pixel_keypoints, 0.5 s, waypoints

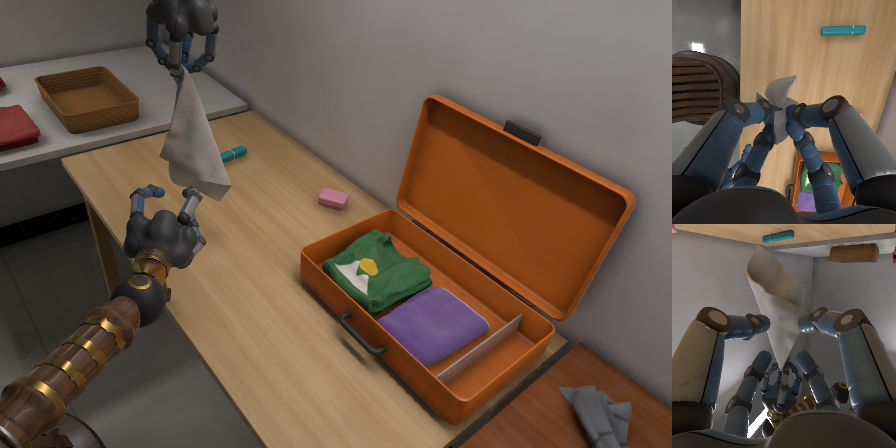R -324 -35 1040, -7 -55 84, -65 -61 -45, 55, tips 0 -37 179, 37 0 179, 0 37 179, -37 0 179. L -322 -324 1080, -26 61 75, 4 -77 64, 6, tips 0 13 175, 12 -2 173, 2 -12 174, -10 3 173. Base. Camera 850, 8 -79 -61

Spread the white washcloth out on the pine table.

R326524500354492501323454498t500500500i500500500m500500500r500500500 L352185506345263496347270500t500487491i479502486m498522485r519497487 B500500500
